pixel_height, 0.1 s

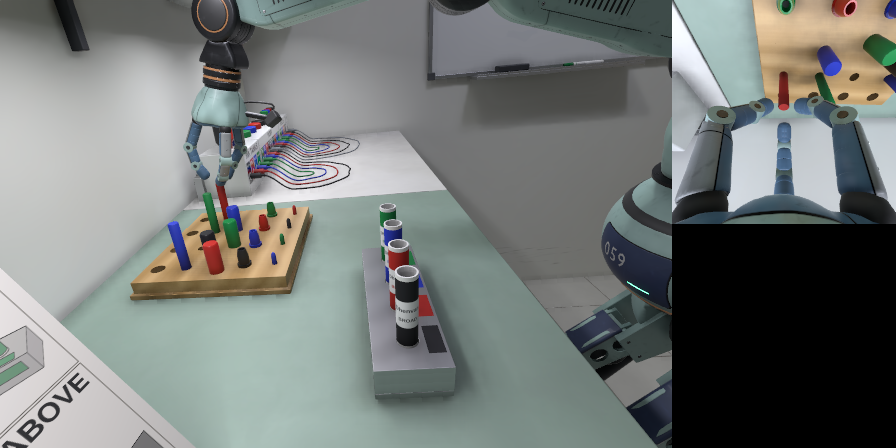R -231 162 623, -27 96 0, -50 -14 -85, 29, tips 0 -22 147, 19 11 146, -19 11 147. Base. Camera 277, -4 41 91, 100 9 0

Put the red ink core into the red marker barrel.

R217174112500500500497t500503500i498499500m503499500 B500500500
